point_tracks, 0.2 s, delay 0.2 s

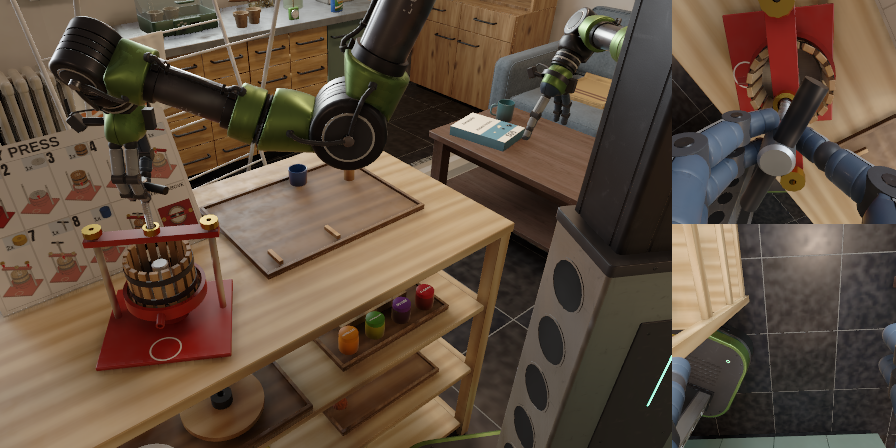R 518 -244 1352, -3 80 60, 77 -37 52, 126, tips 0 -75 146, 12 74 147, -12 74 147. L -311 -56 869, 1 86 50, 4 -50 86, 11, tips 0 14 144, 12 -12 146, -12 -15 146. Base. Camera 718, 0 -83 -56
0: (556.7, 78.4, 1.280)
1: (526.4, 133.0, 1.314)
2: (559.9, 116.9, 1.390)
3: (0.000, -0.075, 0.146)
4: (0.012, 0.074, 0.147)
5: (-0.012, 0.074, 0.147)
10: (125.0, 115.4, 0.809)
11: (143.7, 183.6, 0.882)
12: (137.0, 192.2, 0.856)
13: (0.000, 0.014, 0.144)
14: (0.012, -0.012, 0.146)
15: (-0.012, -0.015, 0.146)
base: (0.000, 0.000, 0.000)

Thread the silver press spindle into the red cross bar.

0: (556.6, 78.5, 1.280)
1: (526.3, 133.0, 1.314)
2: (559.8, 116.9, 1.390)
10: (124.5, 116.5, 0.810)
11: (144.7, 183.5, 0.887)
12: (136.7, 194.1, 0.854)
13: (0.000, 0.019, 0.145)
14: (0.012, -0.016, 0.147)
15: (-0.012, -0.020, 0.147)
